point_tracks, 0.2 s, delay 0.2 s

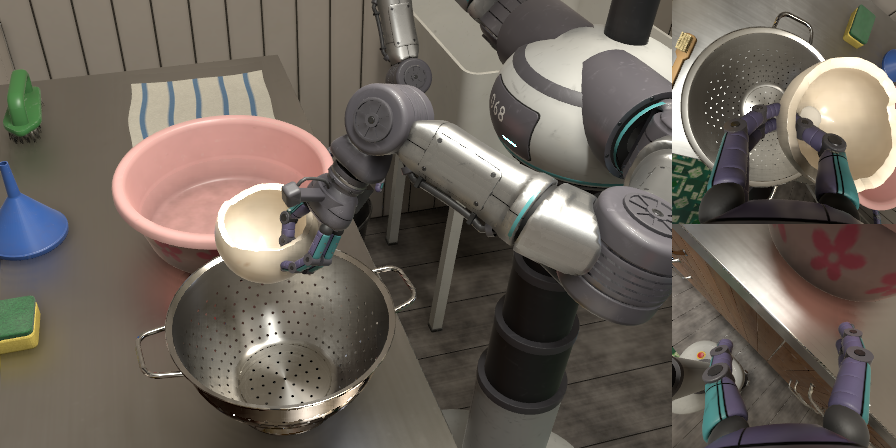R 27 -84 1122, -52 86 -4, -85 -50 18, 83, tips 0 -50 96, 8 49 97, -8 49 97. L -45 33 690, -53 72 45, -52 -69 50, 3, tips 0 7 95, 8 -7 96, -8 -8 96. Camera 665, 1 -78 -63
0: (390.8, 105.6, 1.127)
1: (379.9, 186.0, 1.113)
2: (324.4, 154.1, 1.131)
3: (0.000, -0.050, 0.096)
4: (0.008, 0.049, 0.097)
5: (-0.008, 0.049, 0.097)
10: (356.4, 163.4, 0.636)
11: (283.4, 248.1, 0.695)
12: (294.9, 265.3, 0.684)
13: (0.000, 0.007, 0.095)
14: (0.008, -0.007, 0.096)
15: (-0.008, -0.008, 0.096)

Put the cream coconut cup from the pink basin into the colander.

0: (390.8, 105.6, 1.127)
1: (379.8, 185.9, 1.113)
2: (324.4, 154.0, 1.131)
10: (367.2, 183.7, 0.617)
11: (292.9, 271.8, 0.674)
12: (303.9, 287.1, 0.665)
13: (0.000, -0.017, 0.077)
14: (0.008, 0.013, 0.084)
15: (-0.008, 0.015, 0.083)
